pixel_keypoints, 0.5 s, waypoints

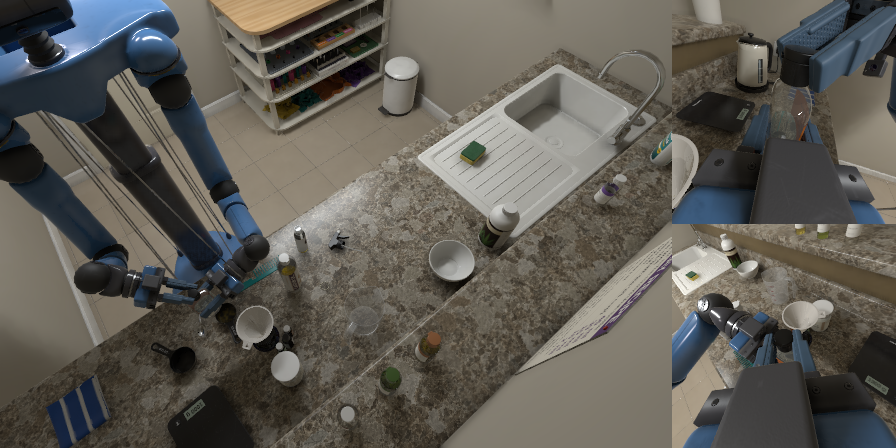R -377 182 970, 90 24 35, -3 85 -52, 26. L -376 231 1035, -66 73 -20, -74 -57 36, 41. Base. Camera 1215, -4 -52 -86

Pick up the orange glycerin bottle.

R305590500358585506352623493 L395574500359613499370632501
